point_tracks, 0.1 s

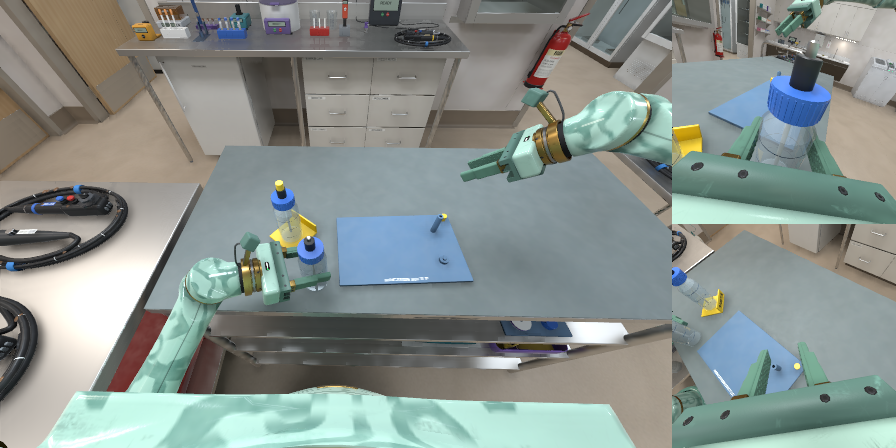R 291 -117 522, -55 14 83, 60 -63 50, 39. L -35 81 509, 92 -12 37, 33 75 -58, 57. Camera 531, 0 -61 -79
0: (540.4, 146.5, 0.423)
1: (466.2, 175.9, 0.507)
2: (475.0, 161.8, 0.537)
10: (259.0, 273.1, 0.464)
11: (324.1, 278.1, 0.487)
12: (313.4, 247.0, 0.531)

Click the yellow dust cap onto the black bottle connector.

0: (526.6, 166.3, 0.464)
1: (460.2, 190.4, 0.549)
2: (468.8, 176.5, 0.578)
10: (259.2, 273.3, 0.466)
11: (323.4, 276.1, 0.491)
12: (314.1, 249.1, 0.530)
